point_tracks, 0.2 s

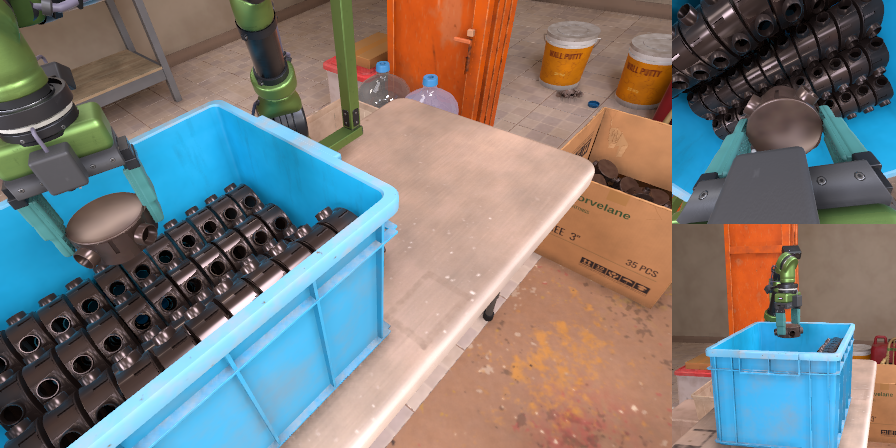R -248 -1 441, 10 71 70, -88 39 -27, 84. Camera 613, -10 -71 -70
0: (42.9, 126.7, 0.357)
1: (156.9, 204.6, 0.455)
2: (59.2, 241.6, 0.427)

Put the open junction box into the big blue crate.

0: (42.5, 147.0, 0.364)
1: (150.4, 221.3, 0.460)
2: (63.9, 254.9, 0.435)
